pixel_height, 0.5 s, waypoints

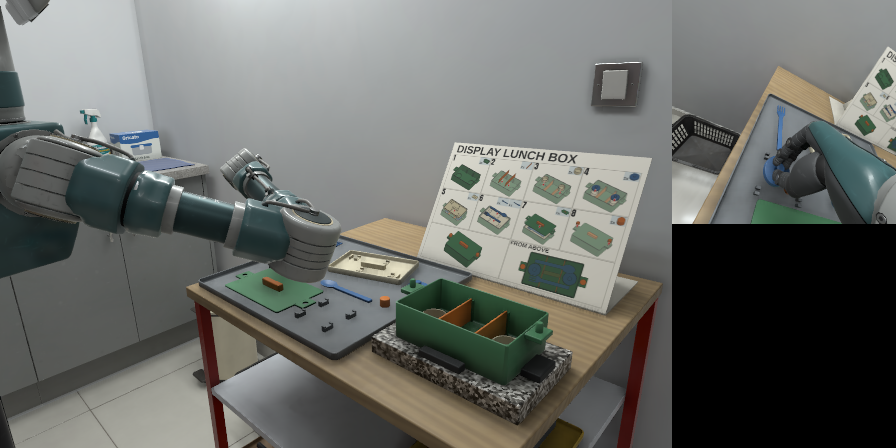R -138 369 1058, -9 99 13, 82 0 58, 4, tips 15 34 124, 23 51 125, 6 54 125, -10 41 57, -22 41 52. Base. Camera 434, -1 30 95, 100 4 0

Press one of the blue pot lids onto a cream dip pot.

R294210152501497499496t501515495i498493497m500493497r500501499l500501500 B500500500
